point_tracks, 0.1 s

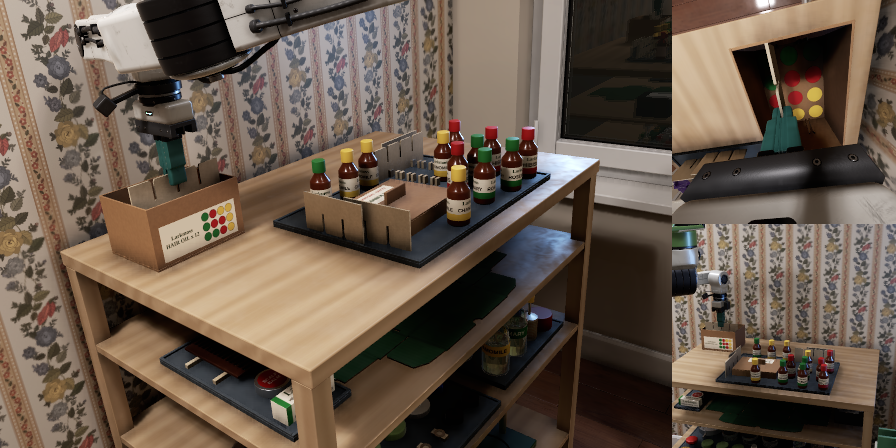R -261 -78 998, 8 92 38, -75 -20 63, 2. Base. Camera 412, -8 -92 -38
0: (160.5, 101.0, 0.952)
1: (178.2, 175.8, 0.991)
2: (170.2, 173.8, 1.004)
base: (0.000, 0.000, 0.000)

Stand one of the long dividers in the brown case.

0: (162.1, 110.3, 0.957)
1: (179.3, 184.1, 0.997)
2: (172.0, 182.2, 1.009)
